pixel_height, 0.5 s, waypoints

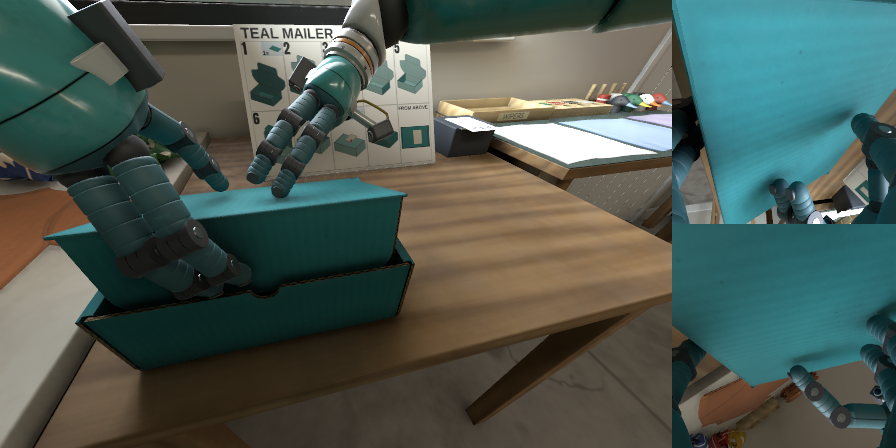R -66 126 238, -51 66 -55, 18 -55 -82, 116, tips 0 -67 145, 12 67 146, -12 66 147. L -103 122 162, 25 93 28, -34 -19 92, 100, tips 0 59 146, 12 -57 147, -12 -58 147. Base. Head -12 38. Camera 238, 0 61 79, 100 0 0

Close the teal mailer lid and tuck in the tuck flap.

R277183110504500500498t500500500i500497501m500500500 L216223116500500500499t500500499i500500501m500502500 B500500500 E498496
